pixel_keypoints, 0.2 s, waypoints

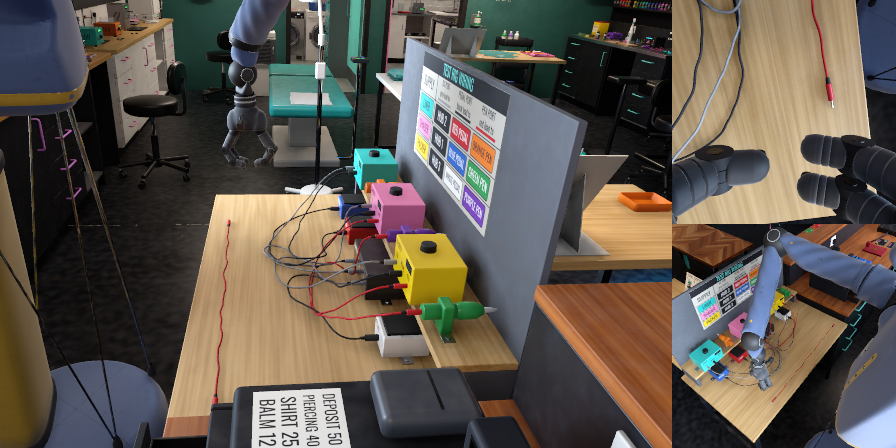R -247 -169 1549, 2 90 43, -99 -5 14, 20, tips 0 -22 159, 15 21 160, -15 21 160. Base. Camera 1501, 5 -90 -43

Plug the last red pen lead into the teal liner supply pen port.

R400367497410428499395427495t500500500i500501501m500500501 B500500500
